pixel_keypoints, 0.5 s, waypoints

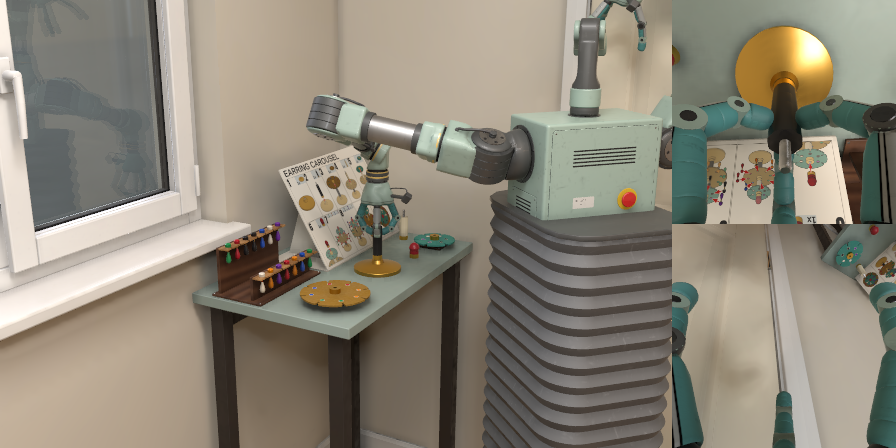R 649 -452 1926, -9 76 64, -84 -40 36, 142, tips 0 -82 147, 71 41 147, -71 41 147. L 111 31 2155, 2 96 28, -8 28 -96, 21, tips 0 19 132, 15 -9 132, -16 -9 132. Base. Camera 729, -2 -96 -28

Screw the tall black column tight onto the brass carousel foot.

R785148500 L540451500548518503531513497t500505500i503498500m496498500 B500500500
